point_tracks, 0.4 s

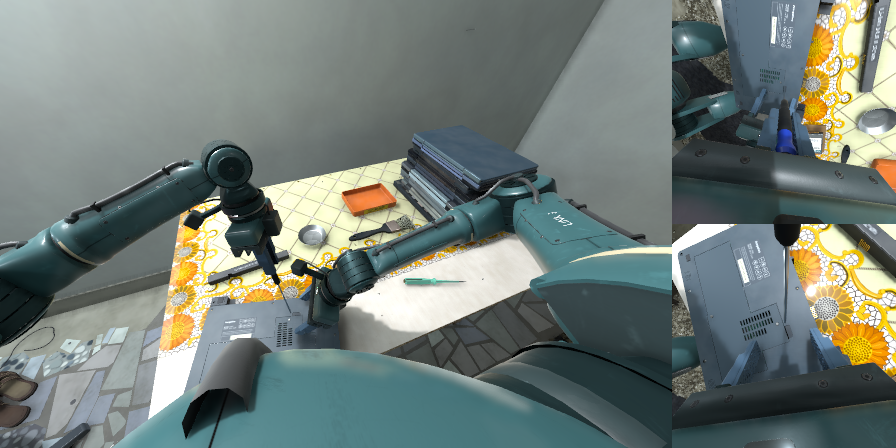R -77 207 533, -55 59 59, 2 -70 71, 70. L -130 79 454, 15 81 57, 0 -58 82, 17. Base. Head -20 45. Camera 573, 0 -71 -71
0: (329.9, 290.7, 0.462)
1: (299.6, 331.7, 0.501)
2: (304.5, 293.9, 0.565)
10: (247.8, 212.6, 0.385)
11: (271.9, 256.5, 0.469)
12: (267.6, 269.7, 0.439)
base: (0.000, 0.000, 0.000)
head: (-0.351, 0.784)

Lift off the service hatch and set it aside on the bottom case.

0: (308.8, 300.4, 0.436)
1: (278.1, 328.9, 0.499)
2: (306.2, 297.0, 0.559)
10: (236.6, 206.6, 0.422)
11: (264.7, 254.1, 0.486)
12: (263.1, 259.7, 0.468)
